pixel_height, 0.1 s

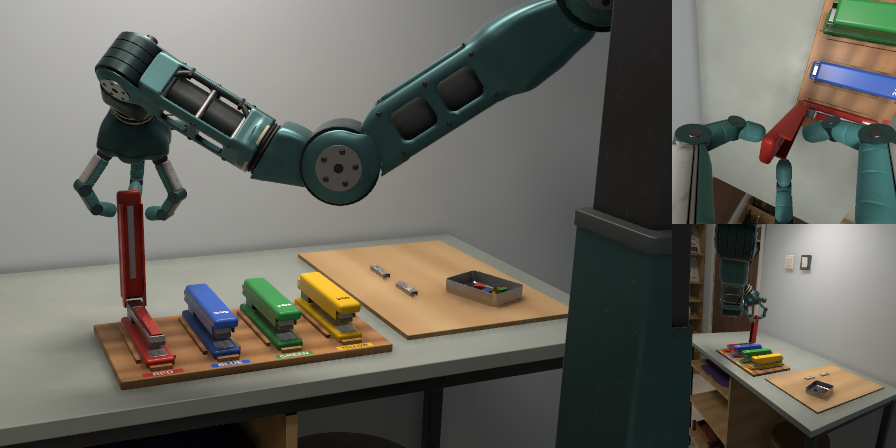R -265 302 1198, -11 96 26, 9 27 -96, 46, tips 0 -31 137, 27 16 136, -27 15 137. Base. Camera 473, 1 25 97, 100 -3 0

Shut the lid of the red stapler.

R133213174503514507499t500500500i500500500m500500500 B500500500
